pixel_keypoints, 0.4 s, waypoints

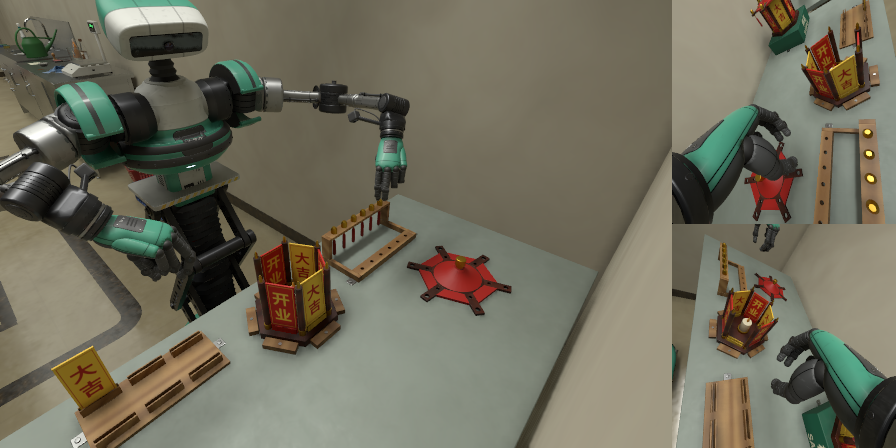R -294 84 624, 7 80 60, 97 -19 13, 28, tips 15 25 124, 24 68 125, 6 68 125, -10 41 66, -22 39 60. L 121 -86 939, 0 83 55, 13 -55 83, 34, tips 15 -22 124, 24 -71 125, 6 -71 126, -10 -40 66, -21 -39 59. Base. Camera 689, -1 -83 -55

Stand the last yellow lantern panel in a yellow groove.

R246530477270611486290616457t500500500m500499500l500500500 L548386500t500501500i501500501m500500500r500500499l500500499 B500500500
